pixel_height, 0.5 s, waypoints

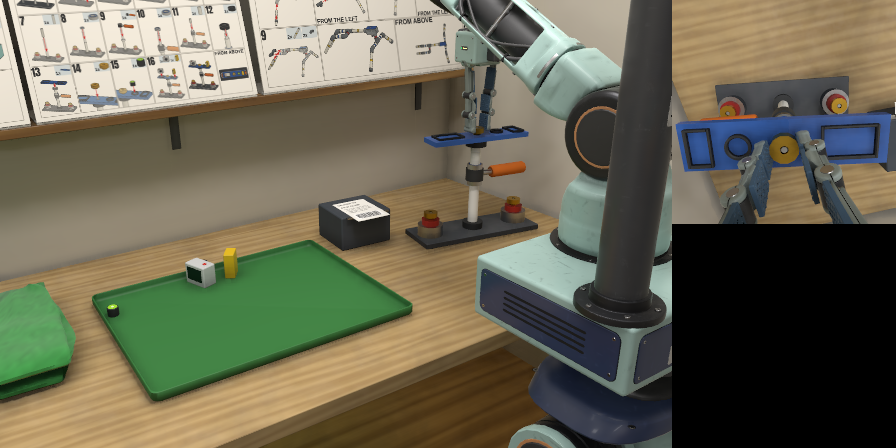R 289 316 1383, 0 100 1, -84 0 -54, 28. Base. Camera 568, -1 36 93, 100 2 0

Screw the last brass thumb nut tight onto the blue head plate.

R477120252500500500513
